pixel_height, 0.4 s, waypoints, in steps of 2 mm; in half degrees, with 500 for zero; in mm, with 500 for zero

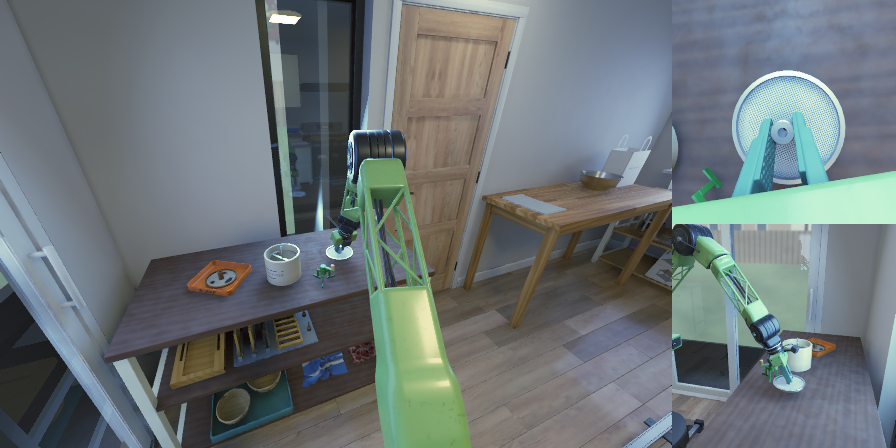R 13 655 1049, -20 90 39, 89 0 46, 20. Camera 1578, 0 44 90, 100 0 0

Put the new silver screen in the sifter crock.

R311236512500488499480
